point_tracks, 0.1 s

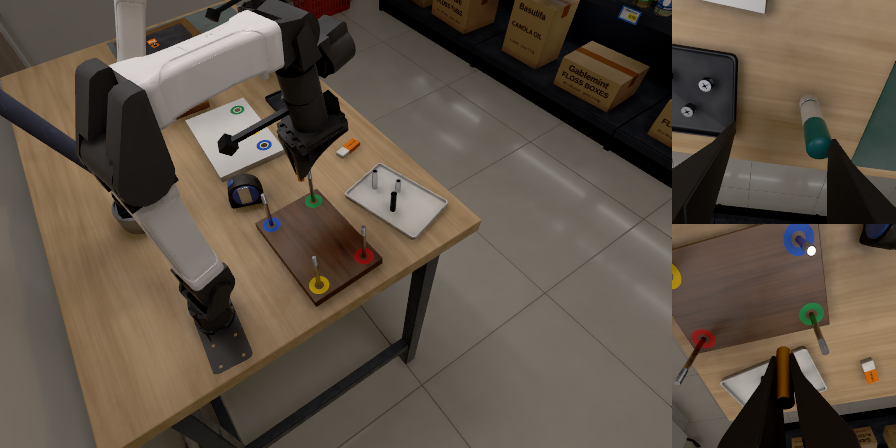R -62 -91 724, 16 53 83, -55 -65 52, 11. L -201 -451 1062, 10 59 80, -50 -66 55, 75. Camera 1474, -6 -60 -79
0: (280.2, 118.7, 0.624)
1: (303.3, 175.6, 0.716)
2: (294.2, 165.1, 0.732)
10: (242.6, -4.3, 0.966)
11: (248.2, 36.5, 1.088)
12: (263.3, 52.7, 1.035)

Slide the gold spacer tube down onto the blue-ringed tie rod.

0: (252.6, 124.5, 0.626)
1: (278.1, 178.2, 0.721)
2: (272.1, 171.2, 0.732)
